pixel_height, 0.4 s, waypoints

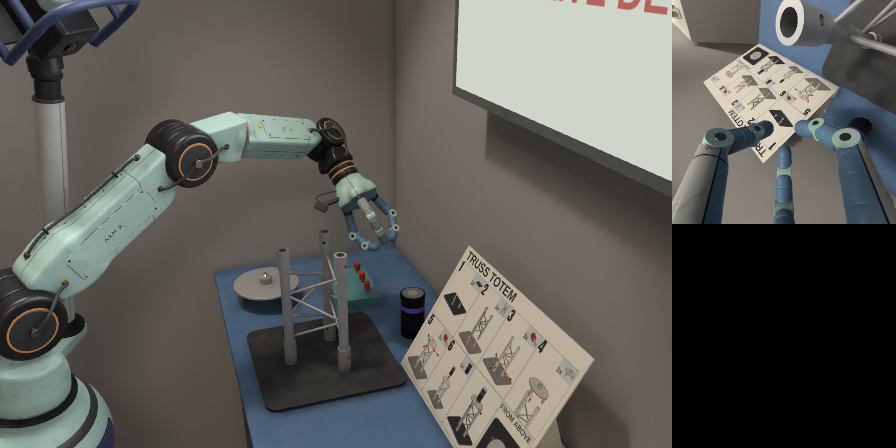R 75 570 1216, 47 70 -54, 7 58 81, 29, tips 0 -22 146, 20 11 146, -19 11 146. Base. Camera 858, -2 40 92, 100 4 0

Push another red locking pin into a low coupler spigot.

R363243218534496489501t500500500i500500500m501500500 B500500500
